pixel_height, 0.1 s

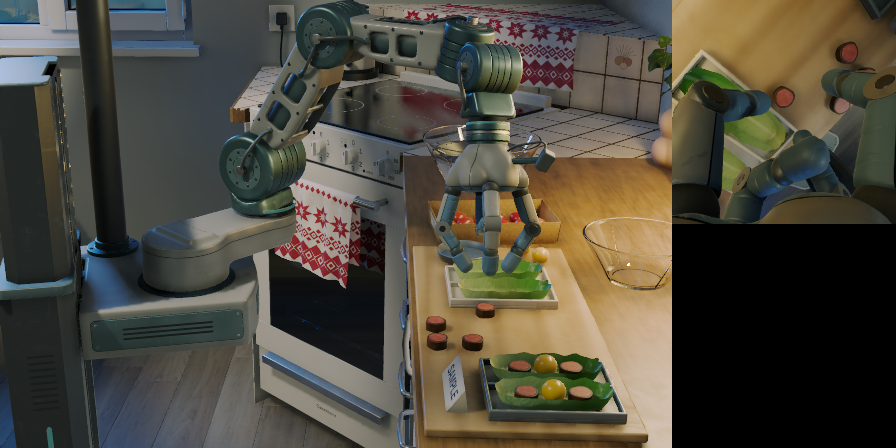R 203 482 1214, -2 95 -32, -100 0 5, 37, tips 0 -30 157, 58 0 157, 0 26 157, 23 0 98. Base. Camera 566, 0 33 94, 100 0 0

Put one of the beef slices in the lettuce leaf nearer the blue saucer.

R485260083500500500501t500500500i500500500m500500500r500500500 B500500500
